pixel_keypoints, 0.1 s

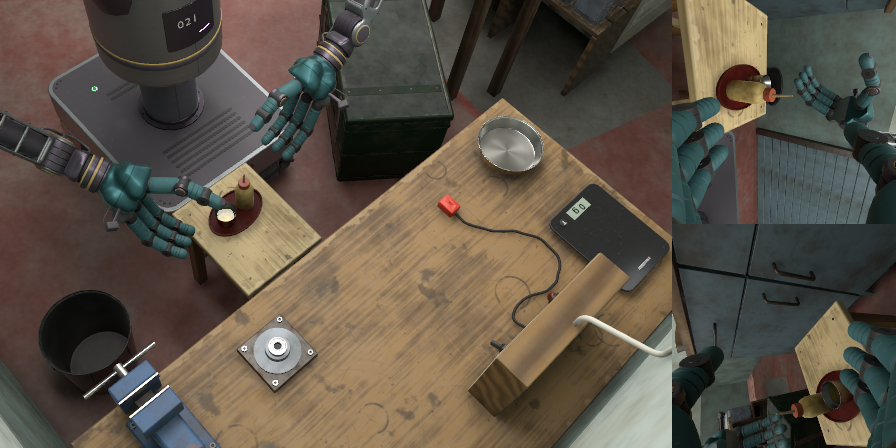R -332 -6 1741, 84 42 33, -52 47 72, 167, tips 0 -99 232, 37 96 235, 0 96 235, -37 96 235. L -172 -233 1893, -62 79 -2, -18 -17 -97, 167, tips 0 99 232, 37 -96 234, 0 -96 234, -37 -96 235. Camera 2173, 9 -48 -87

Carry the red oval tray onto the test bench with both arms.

R315462502376467503347520500t500499500i500499500m500499500r500499500 L460311500422349498442381502t500500500i500500500m500500500r500500500
